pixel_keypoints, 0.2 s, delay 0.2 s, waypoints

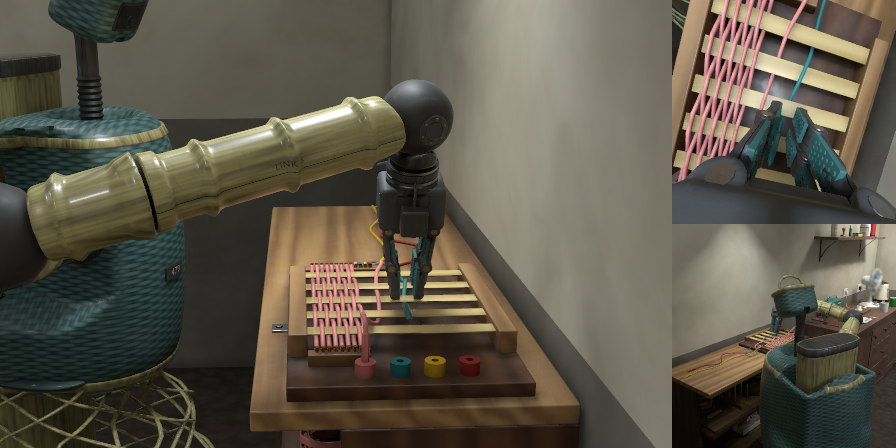R 91 70 1105, -1 85 53, 100 -1 4, 18. Base. Camera 432, 0 -97 -26

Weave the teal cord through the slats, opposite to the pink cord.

R571475516553592512580592512 B500500500
